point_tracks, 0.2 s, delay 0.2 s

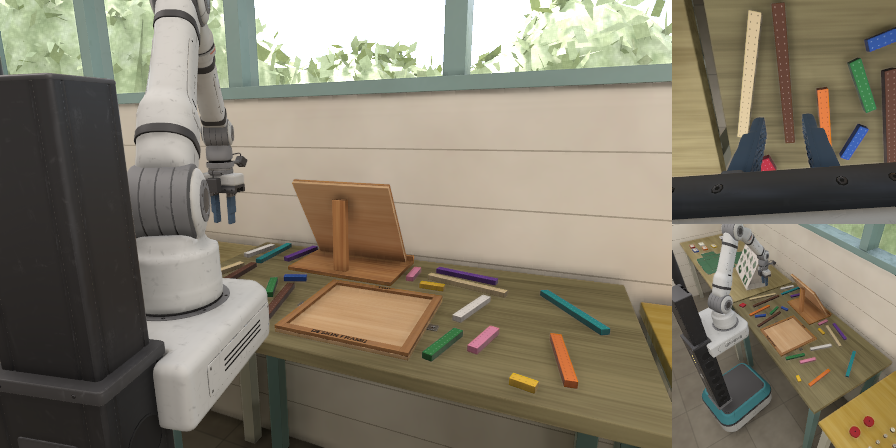R -298 -15 1193, 2 97 24, 93 7 -36, 35. Base. Camera 440, -2 -97 -24
0: (220.0, 172.7, 1.164)
1: (215.0, 216.7, 1.203)
2: (232.2, 218.2, 1.184)
base: (0.000, 0.000, 0.000)

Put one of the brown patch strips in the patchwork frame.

0: (222.0, 195.0, 1.178)
1: (217.0, 237.8, 1.217)
2: (234.0, 239.6, 1.197)
